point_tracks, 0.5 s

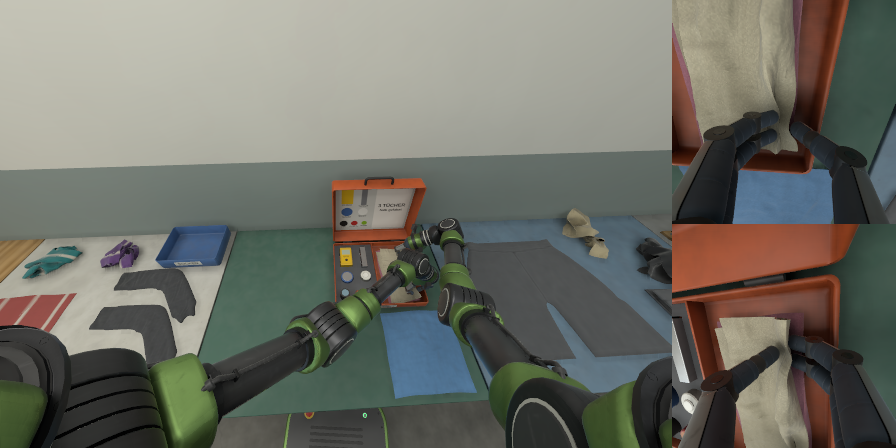R 288 131 979, -27 51 82, 96 13 23, 9, tips 0 -14 144, 12 12 146, -12 12 146. L 307 253 870, 0 61 79, 100 -3 3, 13, tips 0 16 146, 12 -14 147, -12 -14 147. Base. Camera 852, 0 -67 -75
0: (416.4, 240.9, 0.881)
1: (397.9, 252.7, 0.975)
2: (403.8, 253.4, 0.982)
3: (0.000, -0.014, 0.144)
4: (0.012, 0.012, 0.146)
5: (-0.012, 0.012, 0.146)
10: (423.9, 274.8, 0.775)
11: (418.4, 287.9, 0.871)
12: (409.9, 288.2, 0.870)
13: (0.000, 0.016, 0.146)
14: (0.012, -0.014, 0.147)
15: (-0.012, -0.014, 0.147)
base: (0.000, 0.000, 0.000)

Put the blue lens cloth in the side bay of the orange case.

0: (419.1, 239.0, 0.872)
1: (399.2, 251.0, 0.966)
2: (407.2, 251.9, 0.975)
3: (0.000, -0.019, 0.146)
4: (0.012, 0.017, 0.147)
5: (-0.012, 0.018, 0.146)
10: (425.0, 272.9, 0.764)
11: (419.6, 286.3, 0.860)
12: (410.4, 286.7, 0.859)
13: (0.000, 0.017, 0.146)
14: (0.012, -0.016, 0.147)
15: (-0.012, -0.016, 0.147)
